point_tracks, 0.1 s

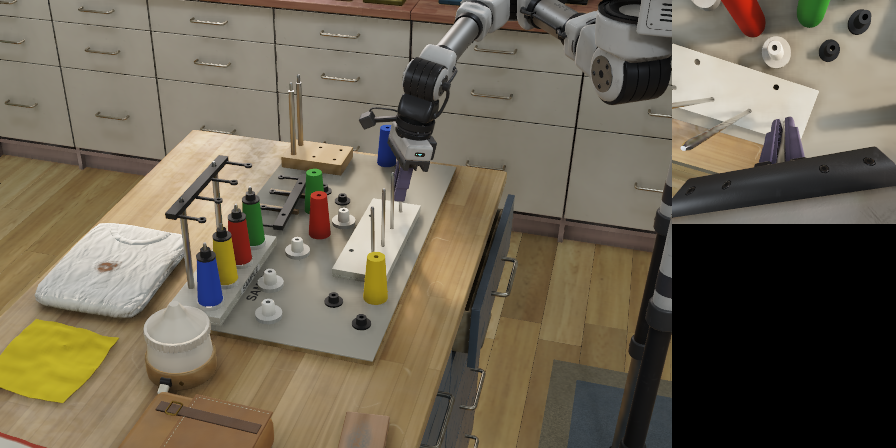R 116 -58 1679, -17 86 48, -21 -51 83, 5. Base. Camera 897, -1 -85 -52
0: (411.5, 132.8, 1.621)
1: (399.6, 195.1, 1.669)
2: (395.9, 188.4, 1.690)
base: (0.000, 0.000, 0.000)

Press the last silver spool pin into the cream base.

0: (411.9, 131.6, 1.620)
1: (400.4, 193.4, 1.670)
2: (397.4, 188.1, 1.687)
